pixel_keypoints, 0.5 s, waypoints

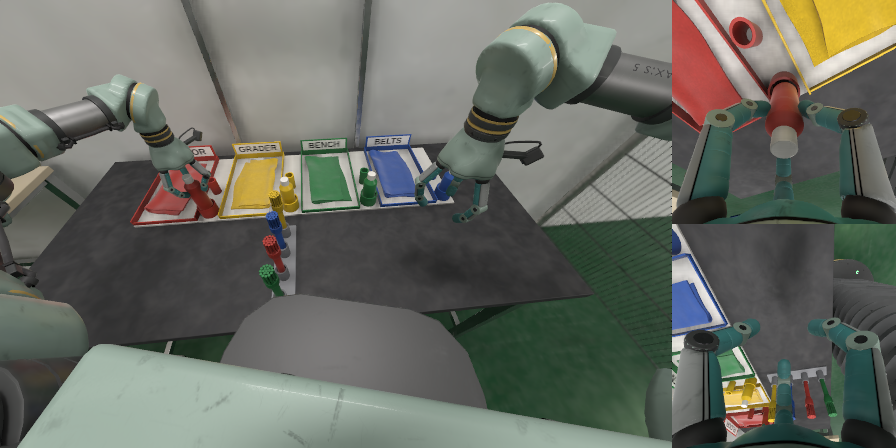R 216 -44 445, 0 61 79, -59 64 -49, 62, tips 0 -39 146, 33 20 146, -34 19 146. L -410 -105 645, 0 61 79, 100 -7 5, 36, tips 0 27 146, 22 -13 146, -22 -14 146. Base. Head 8 52. Camera 1384, 0 -61 -79

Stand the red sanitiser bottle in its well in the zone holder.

R636387500615448503598486496t500500500i500500500m500500500 L338402529368452524354452526t499487495i484509493m516508493 B500500500
